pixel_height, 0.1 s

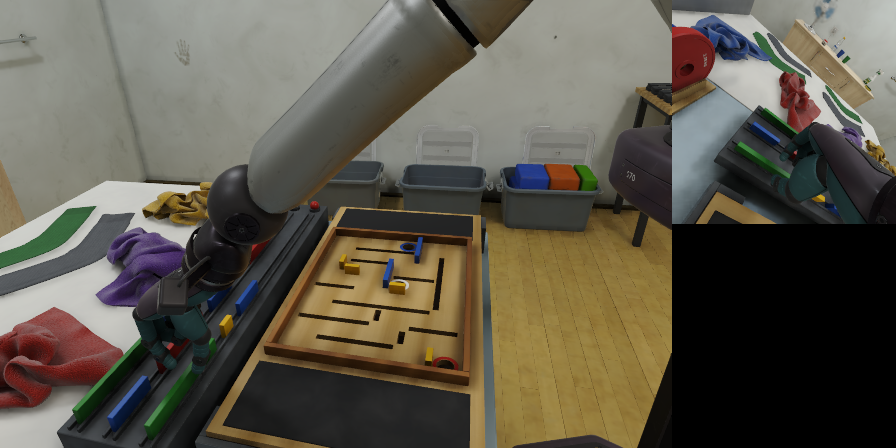R -205 384 411, 1 100 0, -96 1 26, 12, tips 15 28 124, 15 66 126, 7 43 74, -9 40 66, -22 39 60. Base. Camera 481, -3 45 89, 100 6 0

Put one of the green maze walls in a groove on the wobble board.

R179365090500500501499t500500500i500500500m500500499r500500500l501500500 B500500500
